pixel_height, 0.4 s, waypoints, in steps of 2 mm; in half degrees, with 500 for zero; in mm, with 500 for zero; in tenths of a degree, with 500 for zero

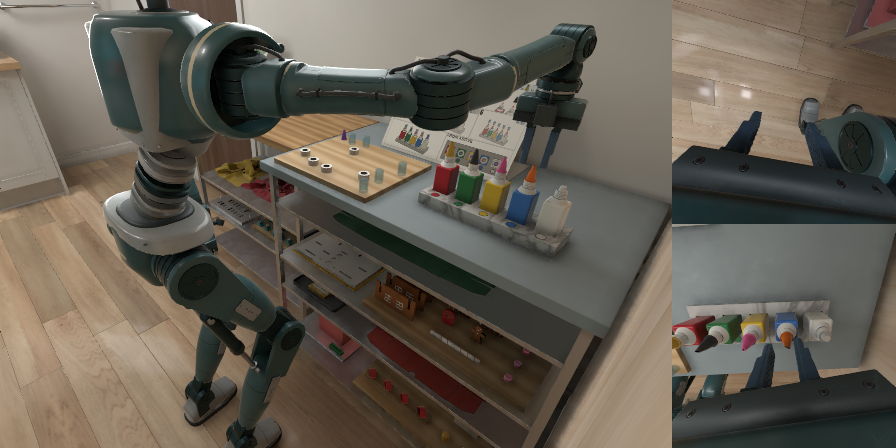R 400 284 711, -1 100 -1, 82 0 -57, 28. L -450 847 1082, -1 100 -1, 71 0 -71, 61. Base. Camera 1309, 1 53 85, 100 -1 0

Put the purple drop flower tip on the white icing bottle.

R477138510493550507500 L207262231
